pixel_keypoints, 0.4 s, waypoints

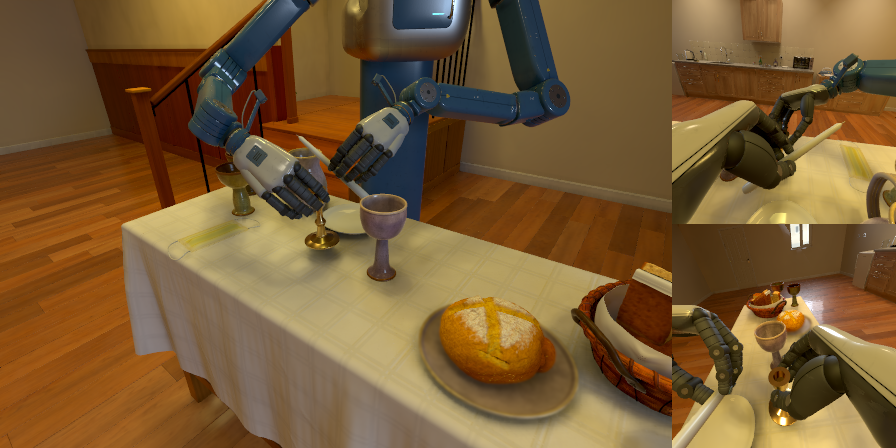R -49 -68 848, 60 50 63, 49 40 -78, 29, tips 20 40 176, 30 94 179, 6 86 178, -17 84 173, -39 87 155. L 7 -146 912, -65 66 39, 27 -28 92, 10, tips 22 -50 176, 30 -81 178, 5 -81 177, -17 -79 172, -39 -79 155. Camera 492, -3 -89 -46

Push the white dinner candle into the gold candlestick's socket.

R462391577492433559498440574t505525493i499483495m500494497r500500500l501500500 L566332528521361497521363507t501475491i498515495m501507497r500502499l500500500
